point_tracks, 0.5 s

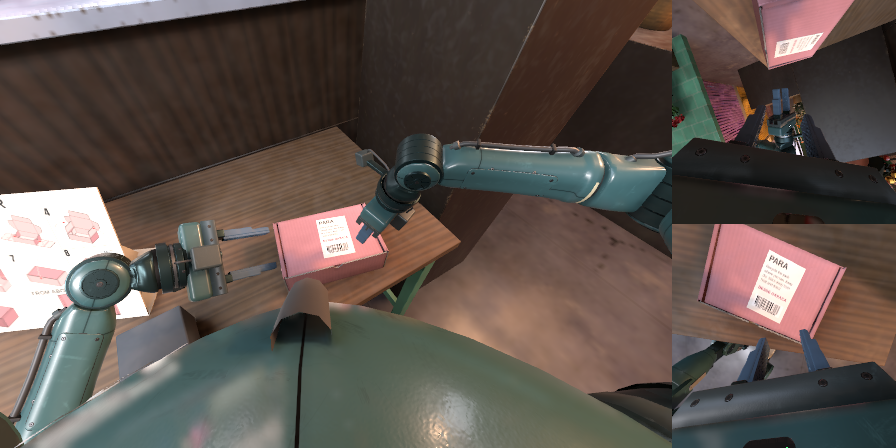R 70 11 545, -22 46 86, 62 -62 48, 43. L -122 43 448, 81 -13 57, -24 -96 13, 50. Base. Head -5 52. Camera 1388, 0 -62 -78
0: (391.8, 196.6, 0.441)
1: (359.7, 237.9, 0.529)
2: (376.8, 218.8, 0.560)
10: (183.4, 263.1, 0.380)
11: (259.4, 228.3, 0.453)
12: (267.8, 268.4, 0.444)
base: (0.000, 0.000, 0.000)
head: (-0.092, 0.902)

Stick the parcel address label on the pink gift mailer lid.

0: (406.8, 191.6, 0.423)
1: (370.1, 236.6, 0.509)
2: (389.1, 214.8, 0.544)
10: (183.4, 263.1, 0.380)
11: (259.5, 228.4, 0.453)
12: (267.8, 268.5, 0.444)
